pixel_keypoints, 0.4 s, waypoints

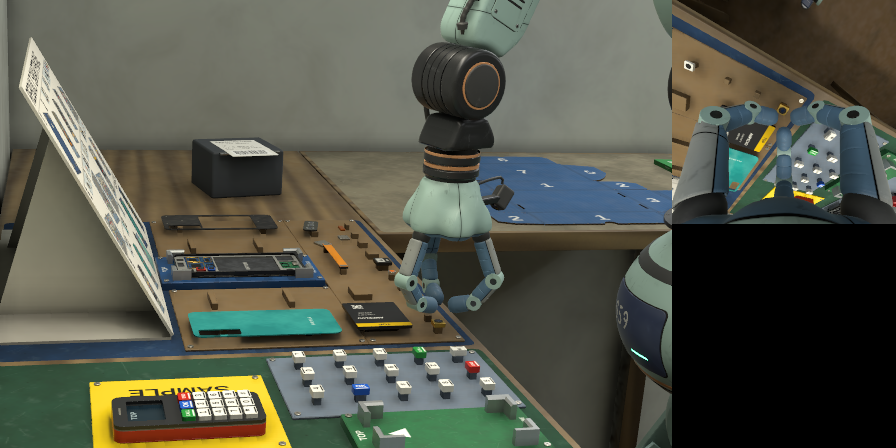R 114 93 1227, -5 96 27, 21 27 -94, 17, tips 0 -16 133, 14 8 132, -14 8 132. Base. Camera 435, 6 -96 -26

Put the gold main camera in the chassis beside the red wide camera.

R609489506595636507607656504t500500499i500500500m500500500
